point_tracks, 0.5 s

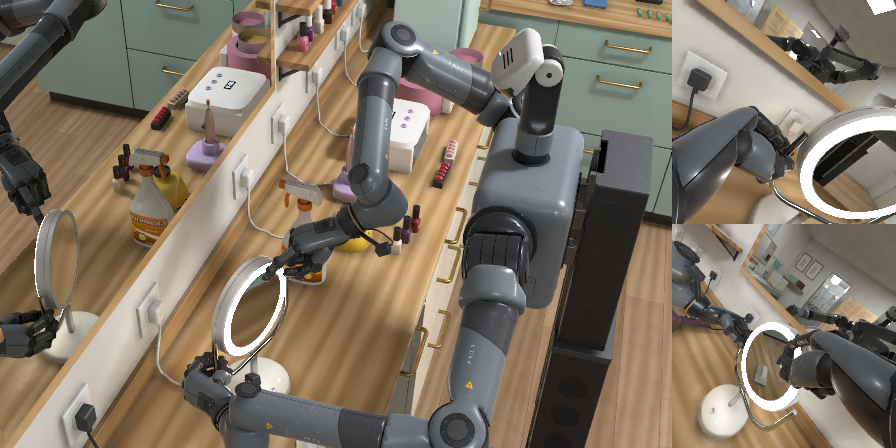R -72 100 1691, -34 76 55, -93 -17 -34, 0, tips 35 78 94, 29 109 120, 6 40 65, -13 37 59. L -224 254 1659, 13 -37 92, 99 13 -8, 0, tips 17 -38 123, 24 -52 124, 6 -55 124, -13 -53 121. Camera 1423, 3 -78 -62
0: (318.0, 227.7, 1.625)
1: (302.0, 276.8, 1.694)
2: (292.1, 275.2, 1.687)
3: (0.035, 0.078, 0.094)
4: (0.029, 0.109, 0.120)
5: (0.006, 0.040, 0.065)
6: (-0.013, 0.037, 0.059)
10: (197.0, 395.0, 1.549)
11: (219.6, 360.5, 1.658)
12: (209.1, 359.0, 1.660)
13: (0.017, -0.038, 0.123)
14: (0.024, -0.052, 0.124)
15: (0.006, -0.055, 0.124)
16: (-0.013, -0.053, 0.121)

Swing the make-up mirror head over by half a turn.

0: (281.2, 218.9, 1.665)
1: (270.1, 267.8, 1.734)
2: (260.1, 266.8, 1.728)
4: (0.030, 0.110, 0.121)
5: (0.006, 0.040, 0.064)
6: (-0.013, 0.038, 0.059)
10: (196.3, 396.3, 1.548)
11: (219.1, 361.3, 1.658)
12: (208.6, 359.8, 1.659)
13: (0.023, -0.077, 0.101)
14: (0.022, -0.032, 0.113)
15: (0.006, -0.042, 0.117)
16: (-0.012, -0.045, 0.117)
